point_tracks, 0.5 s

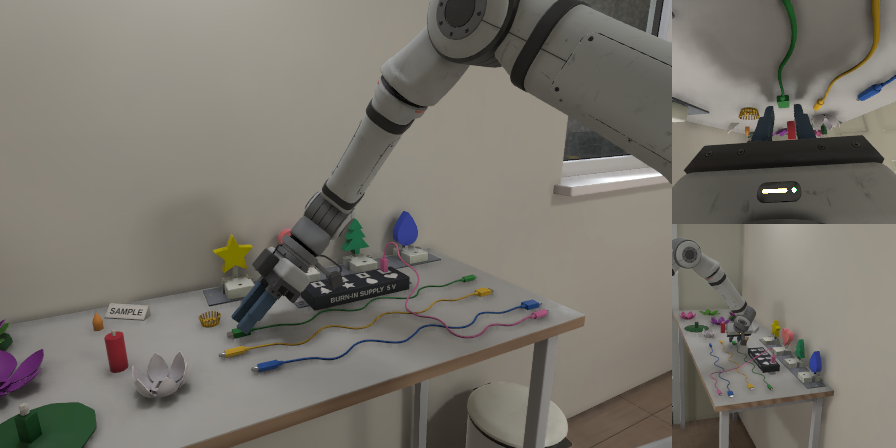R -151 156 669, -62 77 -12, 44 21 -87, 28. Camera 339, -2 -97 -25
0: (289.4, 260.8, 0.684)
1: (239.0, 312.6, 0.690)
2: (246.1, 324.9, 0.648)

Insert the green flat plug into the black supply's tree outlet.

0: (289.7, 268.2, 0.687)
1: (239.5, 319.6, 0.693)
2: (246.6, 332.3, 0.652)
